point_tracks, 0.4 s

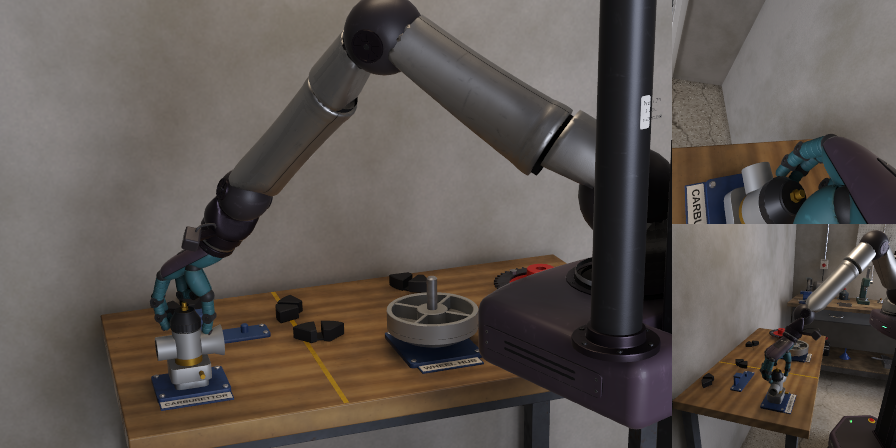R -225 149 1692, 6 95 30, -89 -8 45, 54, tips 15 12 124, 24 81 125, 6 81 125, -10 40 66, -22 39 59. Camera 1563, -4 -95 -30
0: (178.0, 246.5, 1.656)
1: (206.6, 324.8, 1.675)
2: (166.0, 318.7, 1.709)
3: (0.015, 0.012, 0.124)
4: (0.024, 0.081, 0.125)
5: (0.006, 0.081, 0.125)
6: (-0.010, 0.040, 0.066)
7: (-0.022, 0.039, 0.059)

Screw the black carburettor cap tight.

0: (176.7, 242.6, 1.654)
1: (207.2, 313.7, 1.703)
2: (159.3, 322.4, 1.678)
6: (-0.010, 0.041, 0.066)
7: (-0.021, 0.039, 0.059)
